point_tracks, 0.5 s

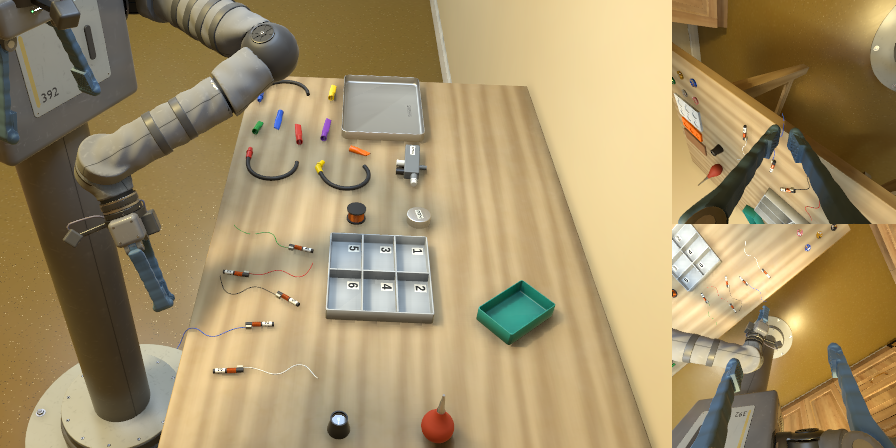R -371 -150 917, -3 76 65, -49 55 -67, 124. L -298 130 1214, 33 91 25, -15 -21 97, 12. Camera 944, 3 -76 -64
0: (25.0, 19.5, 0.840)
1: (88.9, 84.0, 0.966)
2: (3.7, 133.2, 0.869)
10: (133.6, 235.4, 1.184)
11: (162.5, 295.8, 1.230)
12: (160.8, 301.7, 1.198)

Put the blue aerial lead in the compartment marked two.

0: (25.0, 19.6, 0.840)
1: (89.0, 84.0, 0.966)
2: (3.8, 133.3, 0.869)
10: (127.7, 250.7, 1.188)
11: (157.0, 311.0, 1.231)
12: (155.3, 316.7, 1.199)
